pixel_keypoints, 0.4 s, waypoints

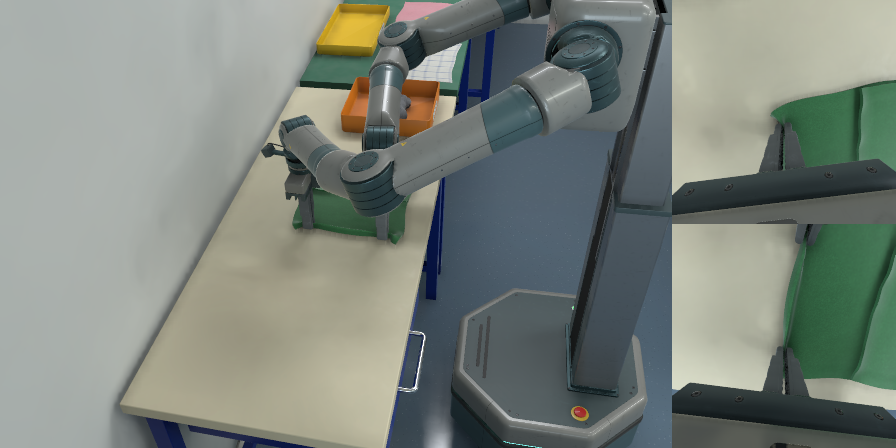R 112 21 1646, 6 76 65, 26 -64 72, 5. L -67 -4 1693, 7 76 65, 26 -64 72, 5. Base. Camera 1949, -6 -76 -64

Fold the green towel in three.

R547410500547475500549469497 L469392495475449493474456496 B500499500
